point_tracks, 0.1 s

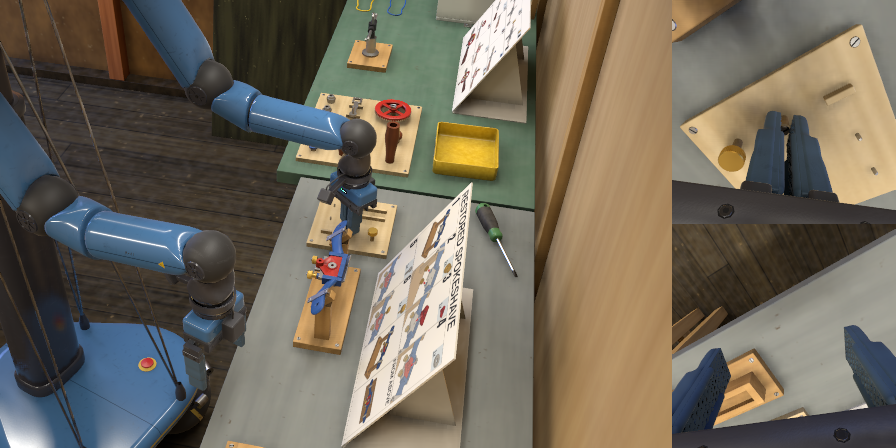R -190 216 1317, -4 76 65, 49 -55 68, 94. L 30 6 1719, -5 76 65, -63 -52 57, 8. Base. Camera 1157, 4 -76 -65
0: (212.6, 305.7, 1.239)
1: (195.0, 381.9, 1.278)
2: (237.0, 334.9, 1.355)
10: (352.8, 180.3, 1.641)
11: (345.0, 222.4, 1.727)
12: (353.7, 229.5, 1.711)
base: (0.000, 0.000, 0.000)

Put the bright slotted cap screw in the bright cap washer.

0: (212.2, 305.5, 1.239)
1: (194.7, 381.7, 1.278)
2: (236.7, 334.8, 1.355)
10: (353.2, 175.3, 1.633)
11: (345.9, 218.2, 1.718)
12: (353.7, 224.6, 1.703)
